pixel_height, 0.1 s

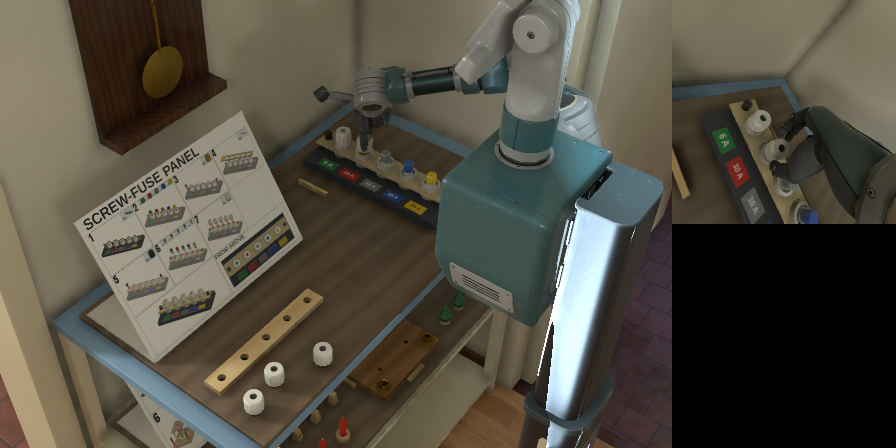R 63 1202 1612, 1 100 0, 8 0 100, 40, tips 15 19 124, 23 74 126, 6 74 125, -10 40 60, -21 40 55. Base. Camera 1309, 0 67 74, 100 0 0

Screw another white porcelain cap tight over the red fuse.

R364136108500446501501t500500500i500500500m500501500r500500504l500501501 B500500500
